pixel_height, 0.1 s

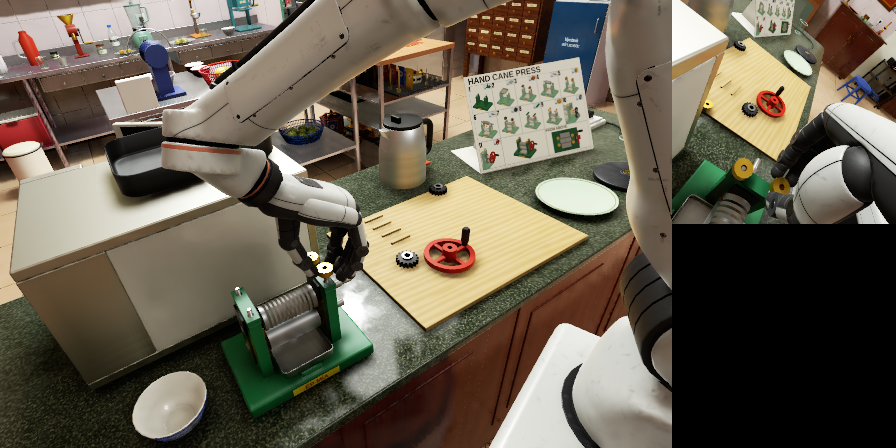R -59 426 515, 1 100 -1, 86 0 50, 18, tips 21 46 176, 30 85 178, 6 86 178, -18 79 173, -39 82 155. Base. Camera 626, -5 56 83, 100 9 0

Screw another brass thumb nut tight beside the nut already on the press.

R322266194500500500485t501509498i499494498m501496498r500501500l500501500 B500500500
